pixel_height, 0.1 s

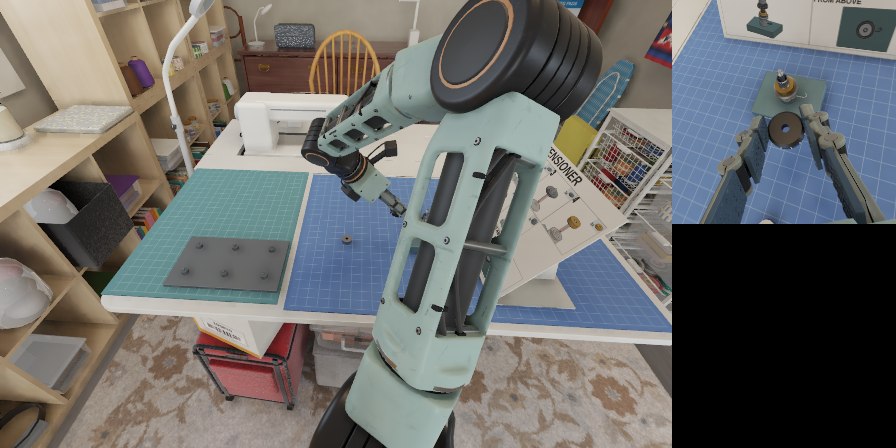R 149 464 595, 61 73 29, 43 0 -90, 37. Base. Camera 616, 0 66 75, 100 0 0

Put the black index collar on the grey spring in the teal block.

R414199153501500500494 B500500500
